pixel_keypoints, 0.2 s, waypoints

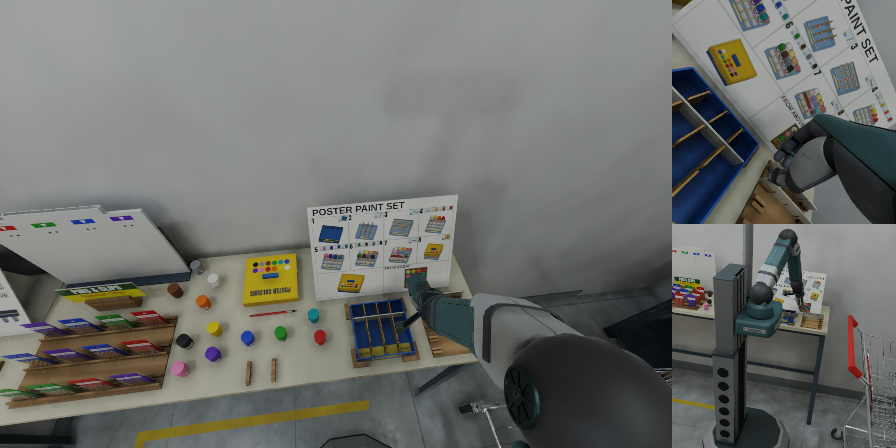R 226 216 787, 21 59 78, -11 -78 62, 12, tips 15 33 125, 21 60 125, 4 61 125. Base. Head 83 52. Camera 825, 0 -62 -78

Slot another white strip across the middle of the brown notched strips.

R579586500580619503577607497t500500500i500500500m500500500 B552500500
